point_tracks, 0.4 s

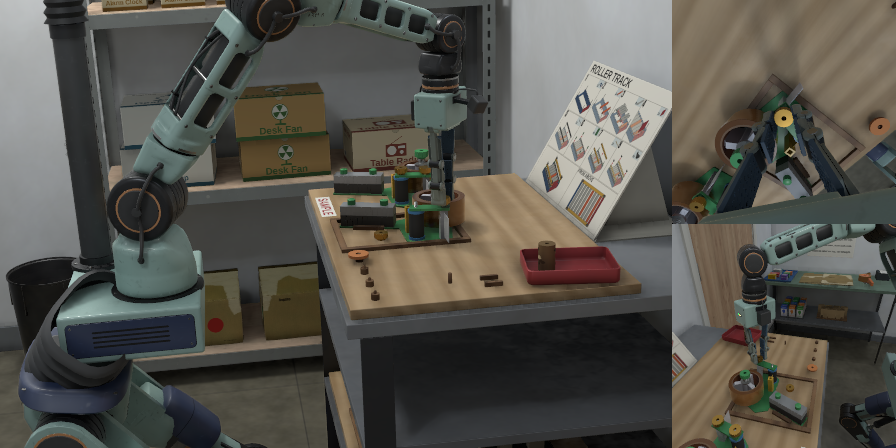R 191 -59 1793, 5 95 31, -50 29 -82, 23. Base. Camera 614, -5 -95 -31
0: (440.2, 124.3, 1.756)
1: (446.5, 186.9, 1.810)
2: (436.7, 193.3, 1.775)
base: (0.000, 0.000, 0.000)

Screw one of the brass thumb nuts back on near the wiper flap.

0: (440.1, 125.5, 1.756)
1: (450.8, 190.3, 1.796)
2: (432.5, 192.3, 1.790)
